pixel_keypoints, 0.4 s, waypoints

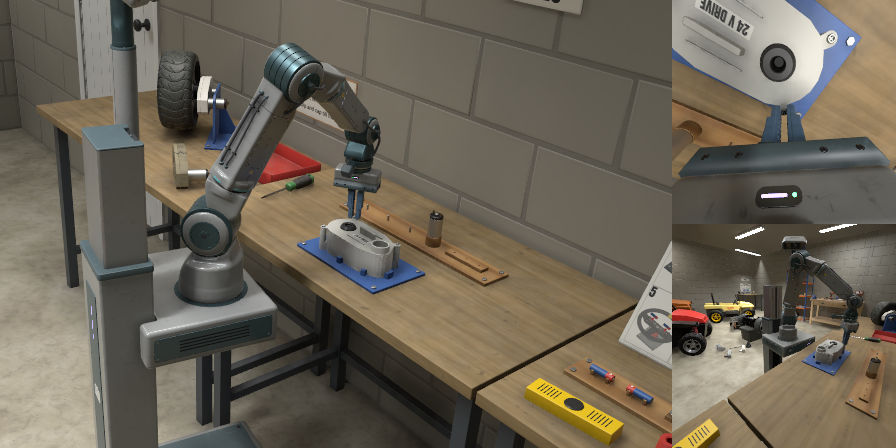R 47 -27 1984, -7 91 42, -96 -18 23, 8. Base. Camera 888, 7 -90 -42

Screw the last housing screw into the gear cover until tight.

R521417500526483503509483497 B500500500
